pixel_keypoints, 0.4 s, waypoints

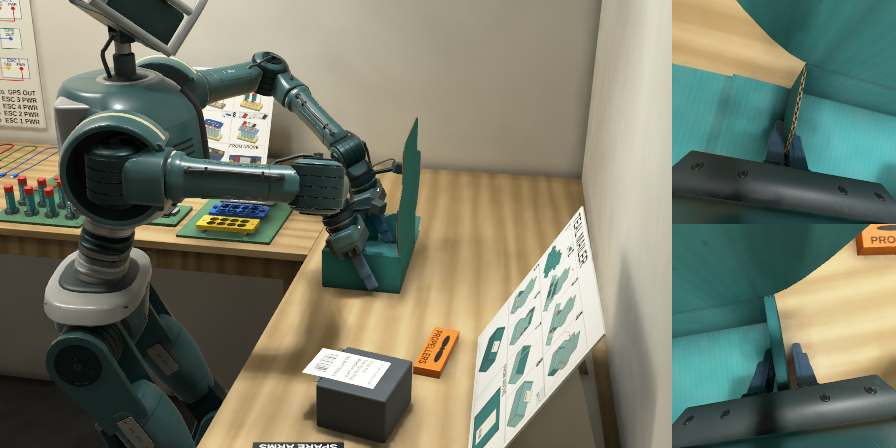R 70 109 1699, 45 87 19, -17 30 -94, 24. L 114 27 1916, 42 87 27, -19 38 -91, 3. Base. Camera 779, 0 -92 -38

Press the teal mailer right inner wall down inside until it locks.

R511509502540582500538593504 L528457504548530506550526502 B499500500
